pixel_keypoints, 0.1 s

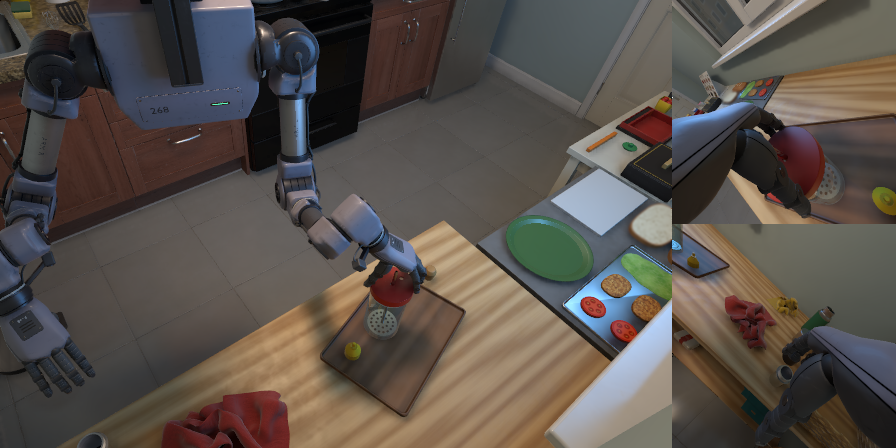R -497 244 817, -7 67 74, 74 53 -42, 96, tips 15 -12 123, 26 105 124, 5 106 125, -16 106 122, -40 102 103. L 127 136 990, -7 68 73, -100 -6 -5, 95, tips 14 9 124, 25 -101 125, 5 -101 125, -15 -95 121, -38 -94 107. Base. Camera 998, 7 -67 -74

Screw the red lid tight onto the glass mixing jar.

R207645501219664501249725501t500500500i500500500m500500500r500500500 L563544510533596505575590514t501482504i500509502m500507500r500502500l500500500
